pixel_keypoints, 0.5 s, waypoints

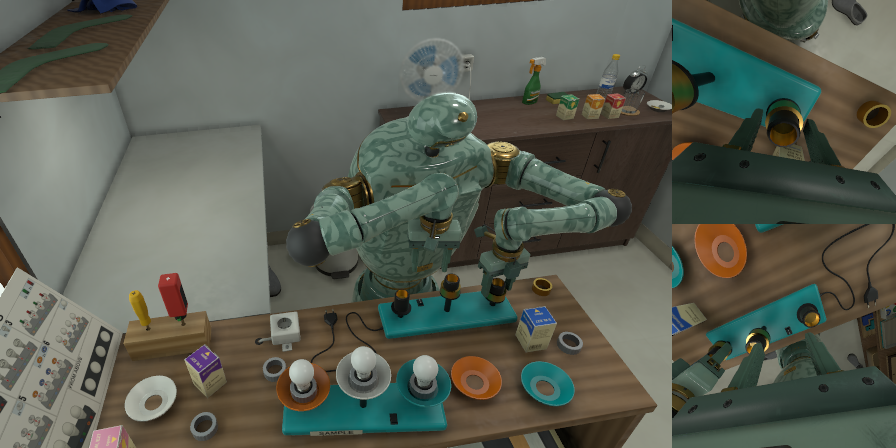R 220 98 1075, 3 79 61, -100 0 5, 58. L 415 166 1178, 3 79 61, 95 -22 23, 58. Base. Camera 949, -3 -79 -61

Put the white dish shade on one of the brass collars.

R597520401608595391575575424 L673515468 B500500500
